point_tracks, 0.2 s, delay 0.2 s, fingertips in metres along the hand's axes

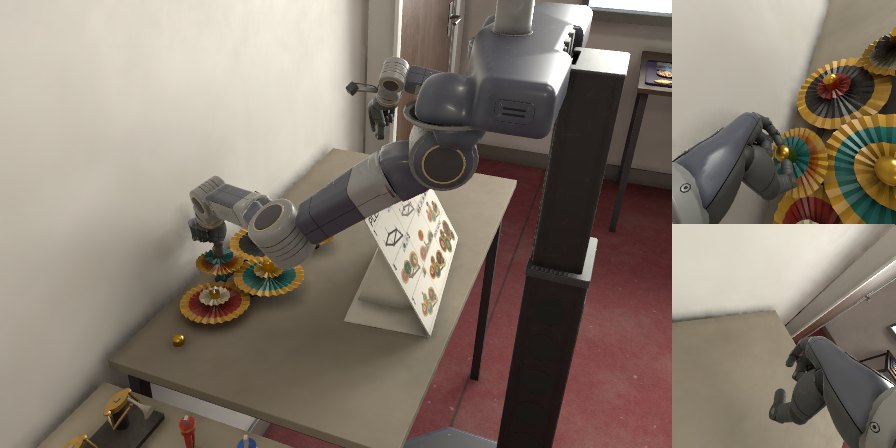R 112 -244 1875, 0 87 49, -16 -49 86, 22, tips 17 21 106, 17 73 107, 7 43 74, -10 40 66, -21 39 60. L -277 66 1583, 0 86 50, 33 47 -82, 12, tips 18 -28 106, 18 -65 107, 6 -45 62, -10 -42 56, -22 -42 51. Base. Camera 1735, 0 -86 -50
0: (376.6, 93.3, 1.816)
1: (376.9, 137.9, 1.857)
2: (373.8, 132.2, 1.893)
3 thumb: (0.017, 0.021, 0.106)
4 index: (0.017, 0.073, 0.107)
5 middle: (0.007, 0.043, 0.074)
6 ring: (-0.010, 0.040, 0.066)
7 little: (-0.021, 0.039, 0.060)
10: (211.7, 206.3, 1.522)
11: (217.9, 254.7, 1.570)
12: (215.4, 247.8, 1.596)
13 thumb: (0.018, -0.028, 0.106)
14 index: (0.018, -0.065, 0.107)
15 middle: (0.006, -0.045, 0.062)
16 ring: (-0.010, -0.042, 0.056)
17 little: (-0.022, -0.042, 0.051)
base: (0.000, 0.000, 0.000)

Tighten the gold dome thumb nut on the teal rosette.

0: (376.2, 93.4, 1.816)
1: (376.6, 138.0, 1.858)
2: (373.5, 132.3, 1.894)
5 middle: (0.007, 0.044, 0.073)
10: (211.6, 205.7, 1.525)
11: (215.5, 252.9, 1.576)
12: (217.2, 248.3, 1.594)
13 thumb: (0.018, -0.036, 0.104)
14 index: (0.019, -0.059, 0.105)
16 ring: (-0.011, -0.042, 0.056)
17 little: (-0.021, -0.041, 0.051)
